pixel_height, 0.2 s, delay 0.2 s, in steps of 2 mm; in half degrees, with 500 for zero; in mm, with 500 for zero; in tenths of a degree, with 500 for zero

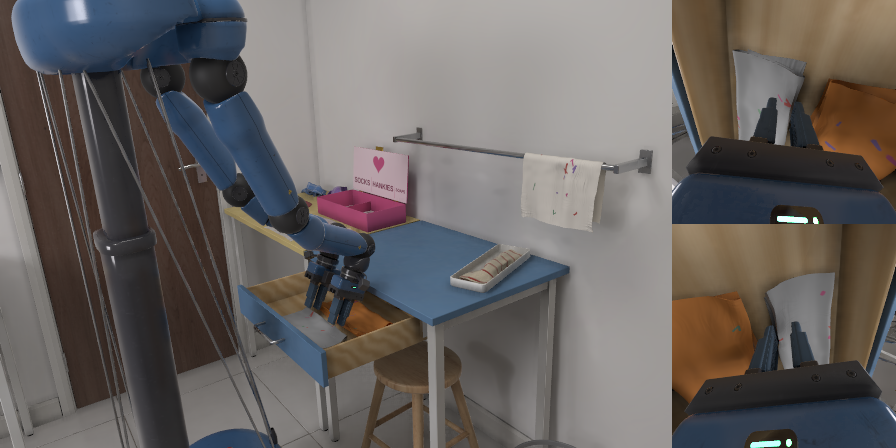R -48 708 1411, -38 90 -23, -76 -45 -47, 22. L -120 708 1530, -38 90 -23, 77 44 47, 22. Base. Camera 1431, -2 29 96, 100 7 0

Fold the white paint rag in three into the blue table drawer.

R340306379508500488505 L316291379507501487503 B500500500
